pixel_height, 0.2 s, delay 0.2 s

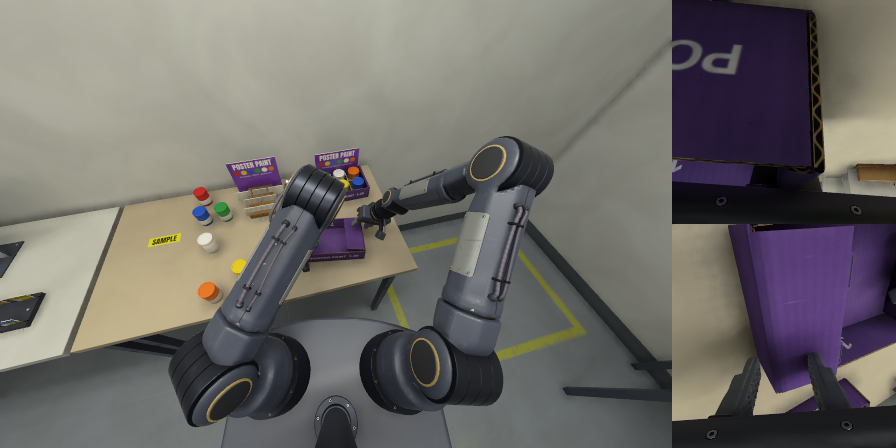R 93 708 490, -39 89 24, -92 -39 -6, 43. L -123 761 471, -6 75 66, -100 -1 -7, 9. Base. Head -1 55. Camera 787, 0 82 57, 100 0 0

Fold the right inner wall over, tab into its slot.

R355227057535508469501 L305236021502501500491 B500500500
